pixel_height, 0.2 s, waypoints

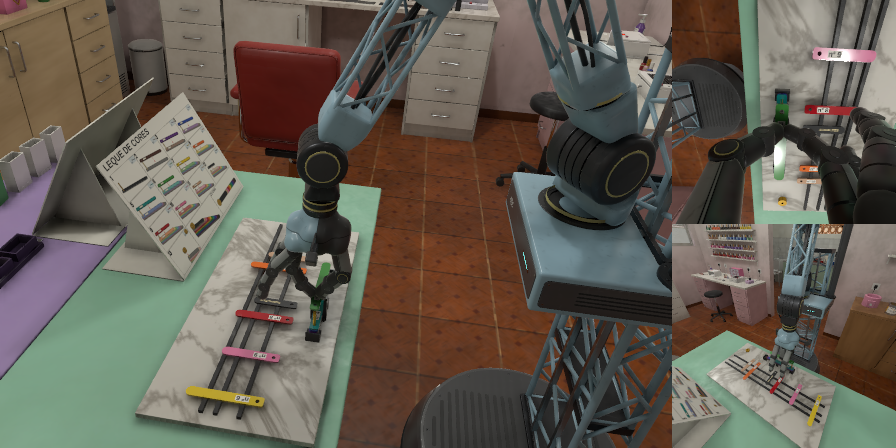R -4 666 772, -1 100 0, -99 -1 16, 0, tips 0 -11 175, 30 95 176, 0 7 178, -30 94 176. Camera 778, 3 56 83, 100 -5 0

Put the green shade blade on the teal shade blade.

R315290106t500518491i500500500m500471484r500500500
